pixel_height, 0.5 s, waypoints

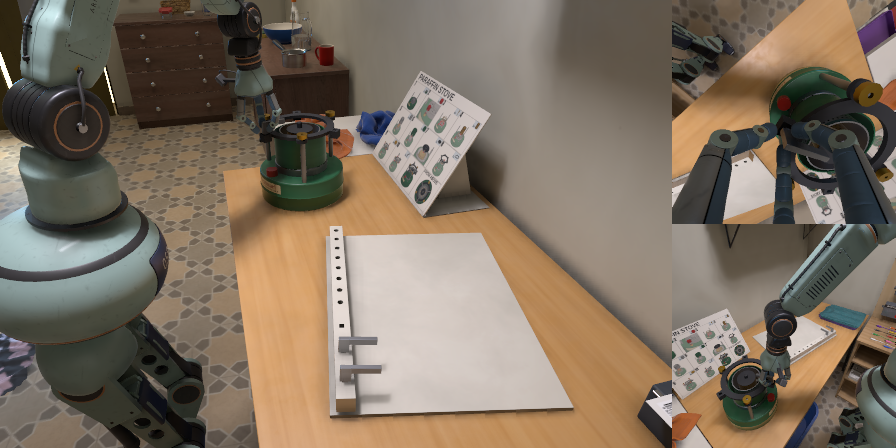R -188 420 1137, 10 99 7, 78 -12 61, 20, tips 0 -17 146, 16 9 146, -17 9 146. Base. Camera 644, 0 53 85, 100 1 0

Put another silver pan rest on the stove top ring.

R260119241500500500503t500498500i501501500m499501500 B500500500
